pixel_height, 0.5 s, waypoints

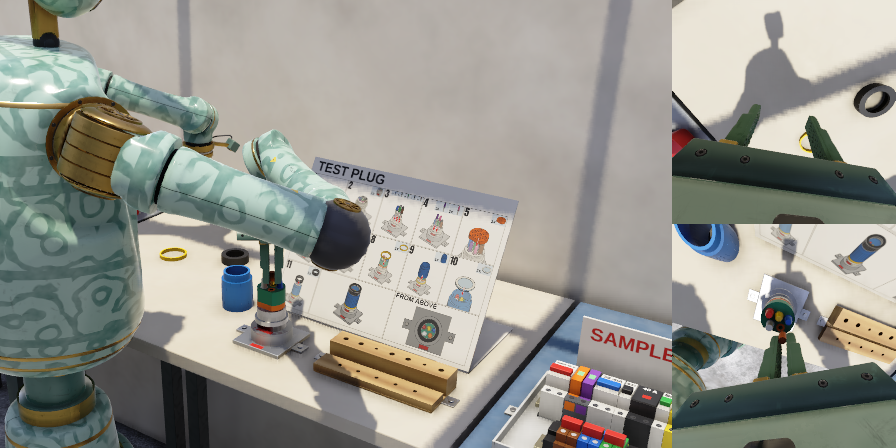R -97 610 1296, 1 100 1, 100 -1 1, 9. L -295 672 1789, -1 100 1, 36 1 -93, 64. Base. Camera 748, 1 37 93, 100 -2 0

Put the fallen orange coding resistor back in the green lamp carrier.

R271275137500498501498 L199206076 B500500500
